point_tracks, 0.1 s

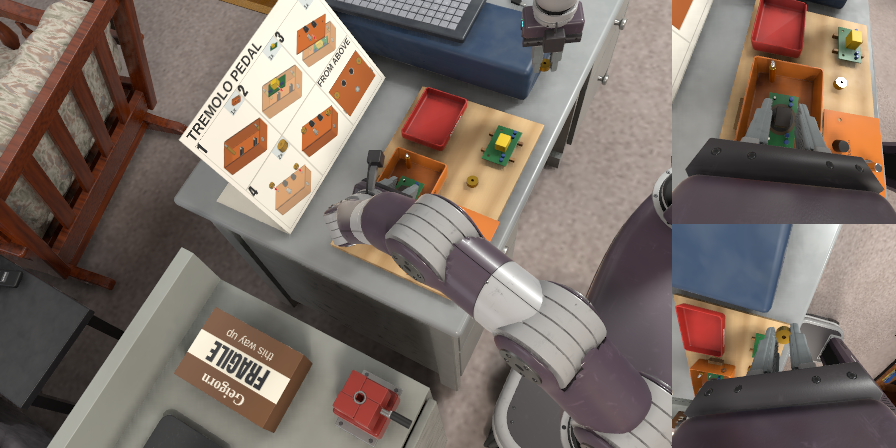R 384 -298 1105, 19 42 89, 98 -4 -19, 20. L 126 -67 1144, 48 -29 83, 85 38 -36, 34. Base. Camera 1827, -19 -43 -88
0: (552.4, 13.4, 0.998)
1: (532.7, 62.2, 1.108)
2: (555.2, 60.2, 1.101)
10: (373.9, 204.6, 1.045)
11: (413.7, 192.9, 1.135)
12: (388.5, 182.7, 1.154)
base: (0.000, 0.000, 0.000)

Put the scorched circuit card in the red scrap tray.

0: (552.7, 13.3, 0.998)
1: (538.4, 61.7, 1.106)
2: (549.7, 60.7, 1.102)
10: (376.0, 206.8, 1.056)
11: (415.0, 194.9, 1.146)
12: (389.9, 184.9, 1.165)
